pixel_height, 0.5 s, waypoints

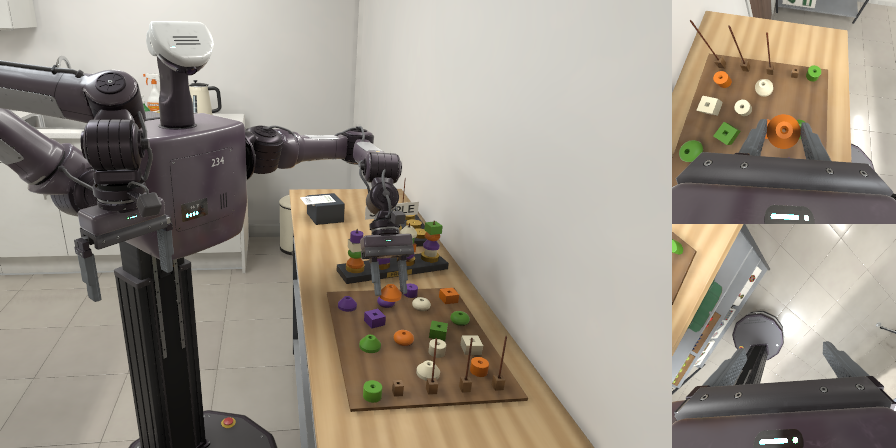R -301 384 684, 0 100 0, -62 0 -78, 110. L 141 559 973, 10 82 -57, -99 0 -17, 48. Base. Camera 702, 1 38 92, 100 -3 0

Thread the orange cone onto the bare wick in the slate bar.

R131276318500500500500 L402253174500461501490 B500500500
